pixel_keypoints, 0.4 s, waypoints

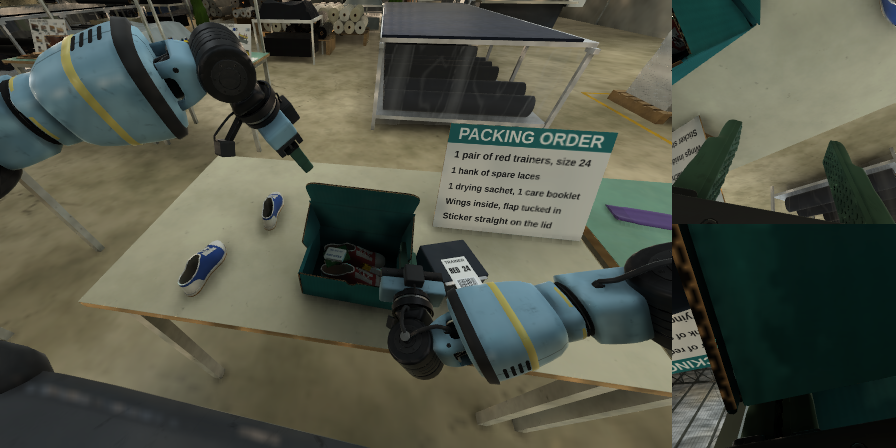R 153 55 532, 14 -67 73, -99 -8 11, 2. L -78 -141 501, 33 31 89, -55 -71 45, 63. Base. Camera 543, 0 -71 -71

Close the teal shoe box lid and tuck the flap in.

R573609500573536500566535499 L458335561488397517493429473 B500500500
